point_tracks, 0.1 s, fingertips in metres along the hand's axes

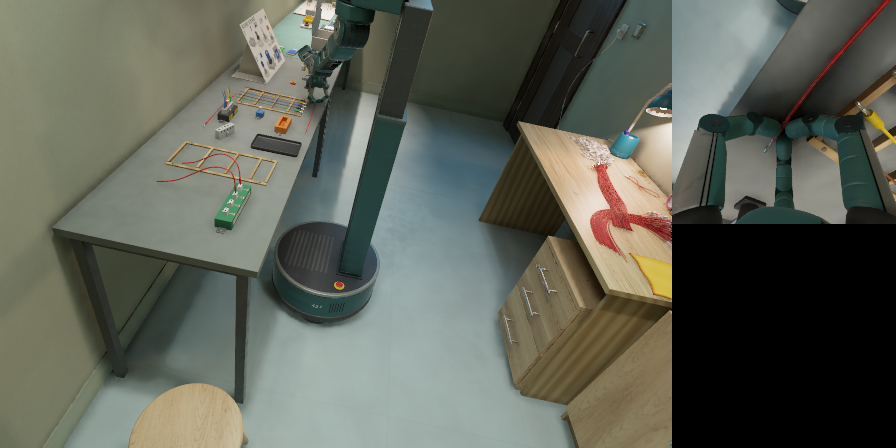R -111 -618 2053, -17 77 62, -99 -11 -13, 7, tips 0 -13 135, 10 5 134, -10 6 134. Base. Camera 1620, 16 -77 -62
0: (316.6, 78.6, 1.979)
1: (316.0, 102.3, 2.055)
2: (310.7, 101.5, 2.052)
3 thumb: (0.000, -0.013, 0.135)
4 index: (0.010, 0.005, 0.134)
5 middle: (-0.010, 0.006, 0.134)
base: (0.000, 0.000, 0.000)

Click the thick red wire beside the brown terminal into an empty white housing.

0: (316.5, 77.9, 1.977)
1: (315.6, 101.5, 2.053)
2: (310.9, 100.8, 2.050)
3 thumb: (0.000, -0.011, 0.134)
4 index: (0.007, 0.004, 0.133)
5 middle: (-0.009, 0.005, 0.134)
